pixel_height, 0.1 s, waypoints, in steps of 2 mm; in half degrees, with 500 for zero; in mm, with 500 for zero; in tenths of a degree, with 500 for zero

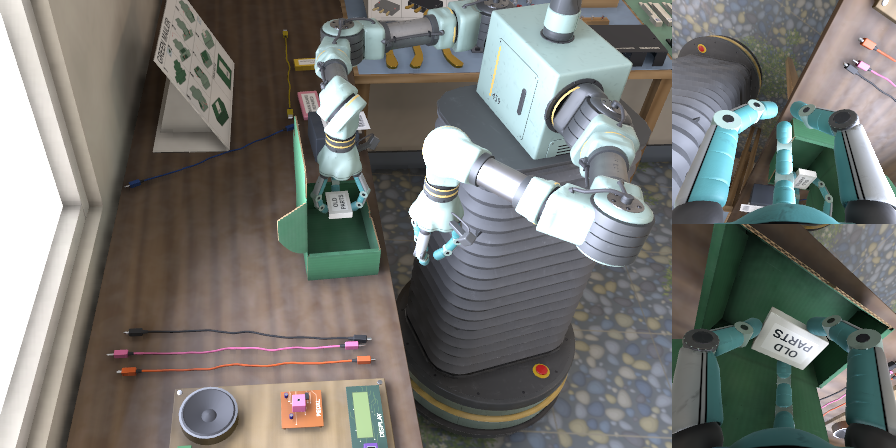R 37 984 1107, 1 100 1, 14 1 -99, 54, tips 0 -34 146, 31 18 146, -30 17 146. L 204 923 898, 0 100 0, -53 0 -85, 17, tips 0 17 147, 14 -8 147, -14 -8 146. Base. Camera 1892, 2 69 72, 100 -3 0

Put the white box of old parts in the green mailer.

R336221428499508500486t500507498i490495497m510495497 L428251485501500500501t500500500i500501500m500500500 B500499500
